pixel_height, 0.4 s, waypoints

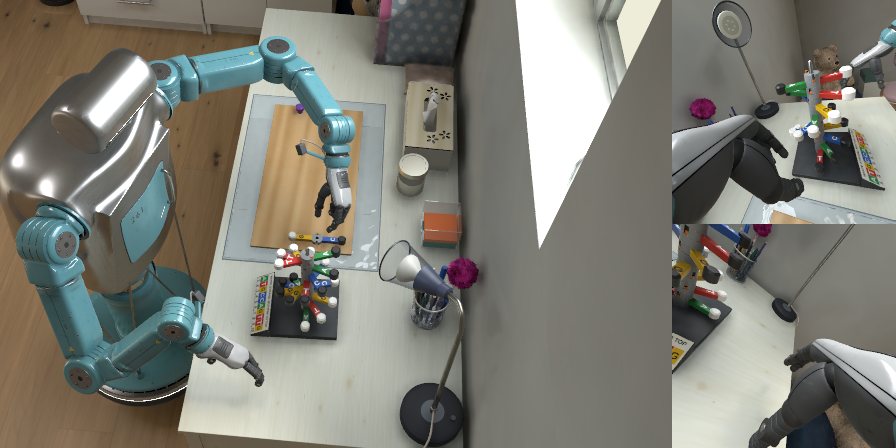R -171 1512 653, 0 100 0, 94 0 -34, 96, tips 15 -12 123, 21 106 124, 4 106 125. L 22 1446 1014, -35 91 -23, -54 1 84, 22, tips 15 -21 124, 15 -73 126, 7 -43 74. Base. Camera 1630, 3 82 57, 100 -3 0

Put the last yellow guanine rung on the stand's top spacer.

R234368118 L321224079501511500499t500501500m500500500 B500500500
